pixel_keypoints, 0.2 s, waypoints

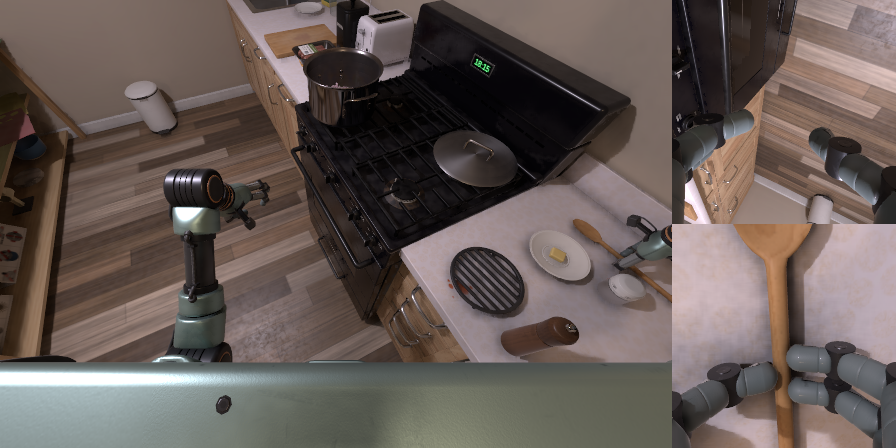R 775 99 691, 18 45 88, 87 -50 8, 5, tips 0 -13 130, 12 10 130, -12 10 131. L -222 -46 670, 7 6 100, -78 63 2, 51, tips 0 26 145, 12 -28 146, -12 -57 147. Base. Head 0 57. Camera 1559, 0 -54 -84

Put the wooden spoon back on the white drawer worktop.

R826529501781555501787551500t500506497i500495497m500494497 L393462500403486500426458500t500501501i500500500m500499500 B500500500
